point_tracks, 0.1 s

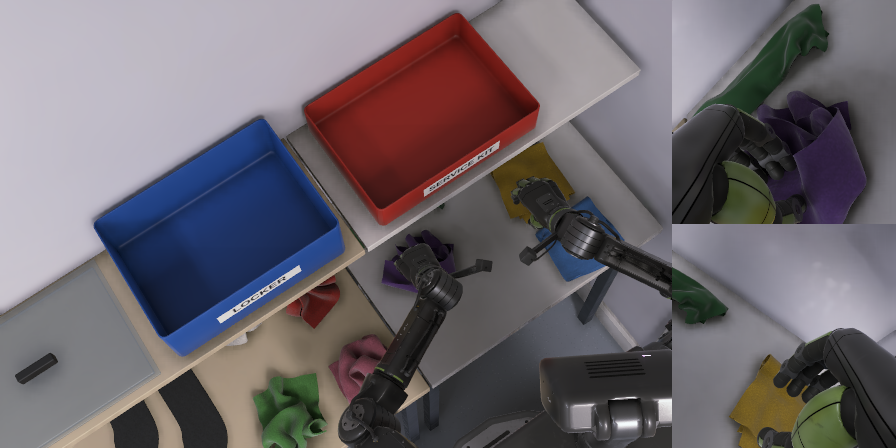R 390 -28 1945, -1 15 99, -47 -87 13, 37, tips 15 21 125, 21 73 126, 4 73 125, -12 73 122, -28 75 109. L 189 105 2007, 10 38 92, 39 84 -38, 21, tips 15 -29 124, 21 -65 125, 5 -65 125, -12 -65 121, -28 -68 109. Base. Camera 1932, -10 -37 -92
0: (537.8, 198.7, 1.826)
1: (531.8, 221.3, 1.941)
2: (518.1, 197.1, 1.949)
3: (0.015, 0.021, 0.125)
4: (0.021, 0.073, 0.126)
5: (0.004, 0.073, 0.125)
6: (-0.012, 0.073, 0.122)
7: (-0.028, 0.075, 0.109)
10: (424.0, 253.0, 1.896)
11: (428.6, 281.1, 1.999)
12: (420.4, 264.5, 2.015)
13: (0.015, -0.029, 0.124)
14: (0.021, -0.065, 0.125)
15: (0.005, -0.065, 0.125)
16: (-0.012, -0.065, 0.121)
17: (-0.028, -0.068, 0.109)
base: (0.000, 0.000, 0.000)

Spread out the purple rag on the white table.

0: (537.8, 198.7, 1.826)
1: (531.8, 221.2, 1.941)
2: (518.2, 197.2, 1.949)
3: (0.015, 0.022, 0.124)
10: (424.0, 253.2, 1.897)
11: (428.7, 281.3, 2.000)
12: (420.4, 264.7, 2.015)
13: (0.016, -0.029, 0.125)
15: (0.005, -0.064, 0.126)
17: (-0.028, -0.069, 0.109)
base: (-0.006, 0.000, 0.000)
